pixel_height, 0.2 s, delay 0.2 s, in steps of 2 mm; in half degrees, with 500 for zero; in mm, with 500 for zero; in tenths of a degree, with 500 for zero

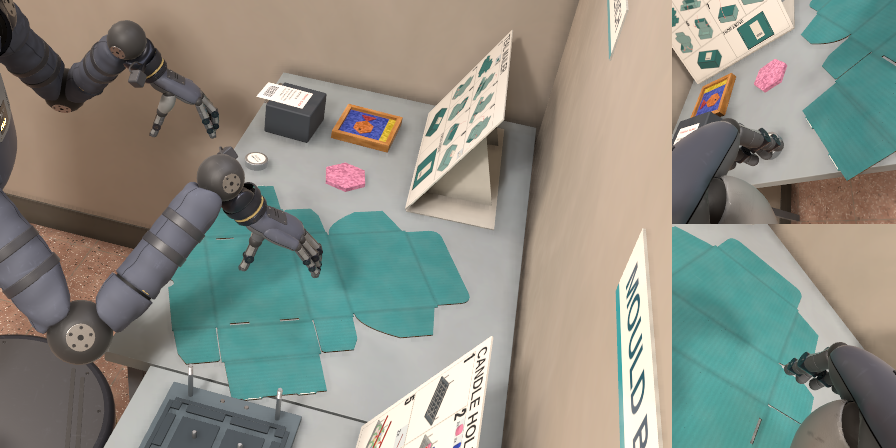R 6 963 1095, 0 100 0, 98 0 18, 96, tips 15 -12 123, 21 106 124, 4 106 125, -13 107 122, -28 104 102. L -208 953 1465, 0 100 0, -98 0 -18, 96, tips 15 12 123, 21 -106 124, 4 -106 125, -13 -107 122, -28 -104 102. Base. Camera 1838, 7 62 78, 99 -11 0

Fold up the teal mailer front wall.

R278263437 L183131442500500500487i496500500m500548483r500540494l502524507 B500500500
